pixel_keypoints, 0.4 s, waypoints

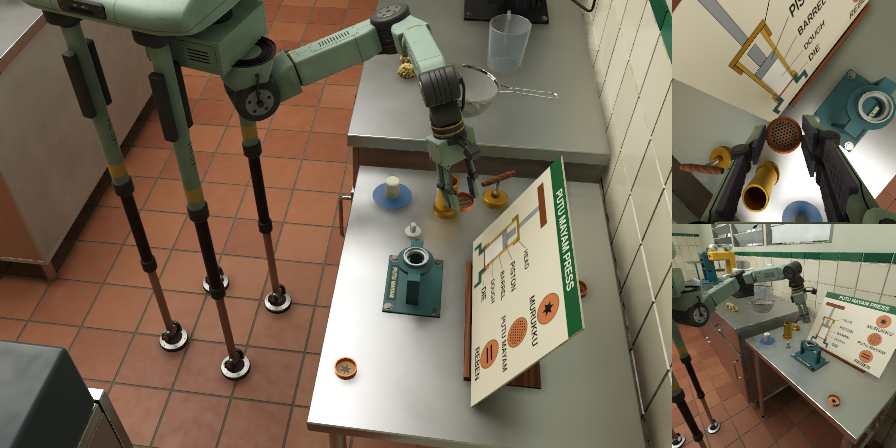R 263 -60 1416, 27 82 50, -86 44 -25, 43. Base. Camera 1131, -3 -71 -70

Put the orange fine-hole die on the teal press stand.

R571416484593485482571503479 B500500500
